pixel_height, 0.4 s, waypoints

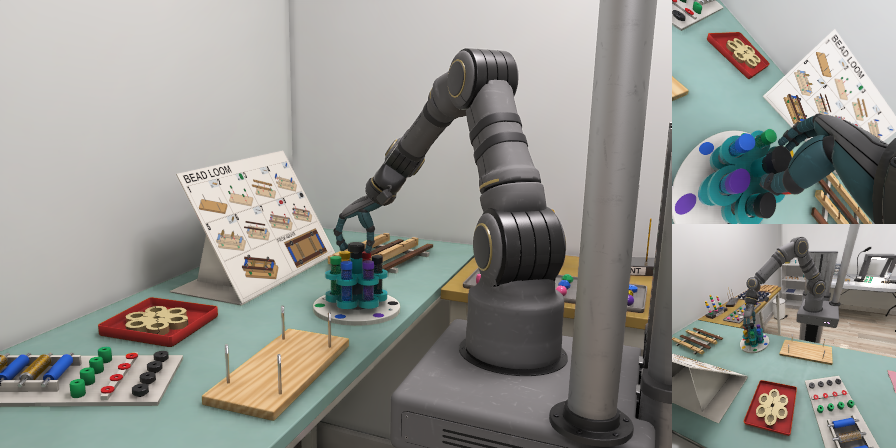R 37 363 1316, 2 100 1, -88 2 48, 44, tips 13 11 104, 18 67 105, 3 68 105. Base. Camera 501, 0 23 97, 100 1 0

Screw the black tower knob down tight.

R355245139498387501499t500500500i500500500m500500500 B500500500
